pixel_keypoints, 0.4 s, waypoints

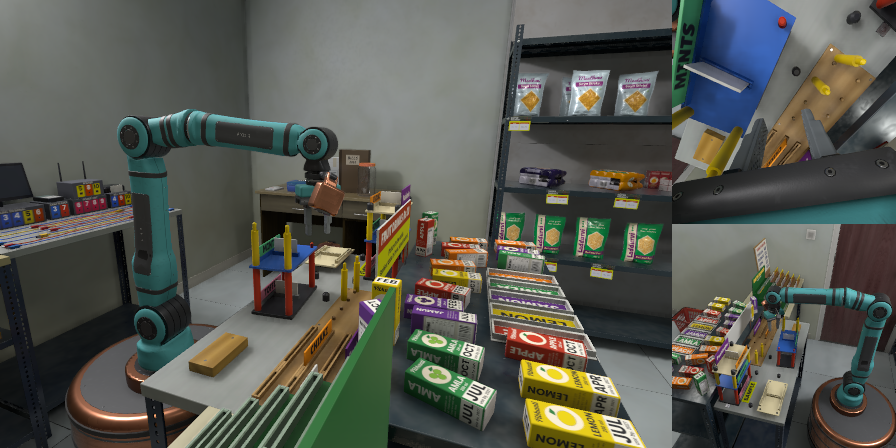R -48 15 971, -2 97 24, 91 -8 41, 42. Base. Camera 458, 1 -97 -24

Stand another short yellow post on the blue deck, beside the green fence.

R508480539497545539518541538 B500500500
